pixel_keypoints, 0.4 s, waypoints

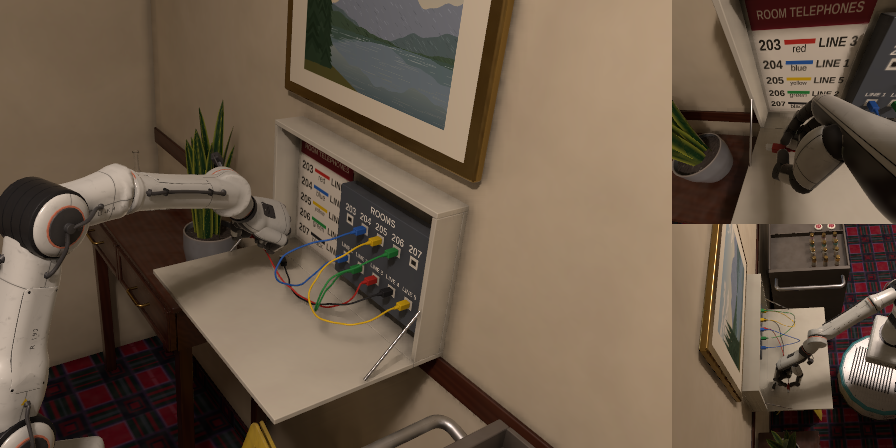R -199 30 1579, -37 47 80, 90 -5 44, 0, tips 24 49 154, 27 78 157, 9 63 89, -14 60 80, -31 59 72. Base. Camera 821, 7 -89 -44

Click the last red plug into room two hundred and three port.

R440478475417503480422505477t504518491i503481488m500500500r499501499l501499501 B500500500
